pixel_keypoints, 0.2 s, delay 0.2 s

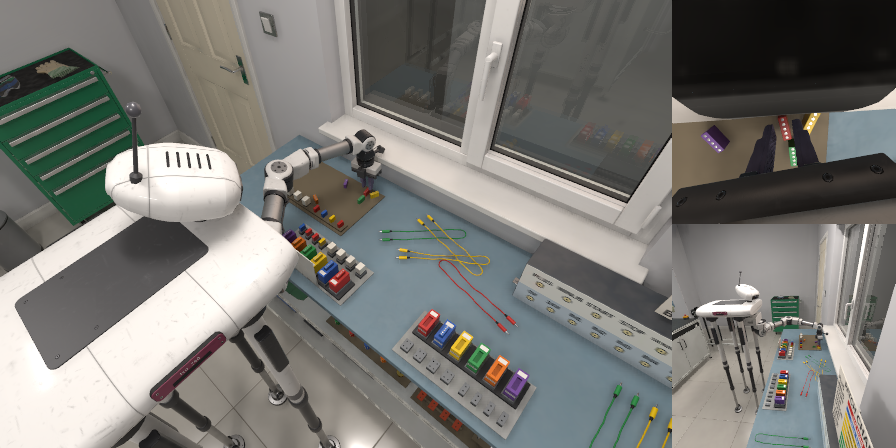R 128 -158 1562, 11 65 75, 82 37 -44, 22. Base. Camera 1127, -10 -66 -75

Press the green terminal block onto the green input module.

R529406498526438498535443498 B500500500
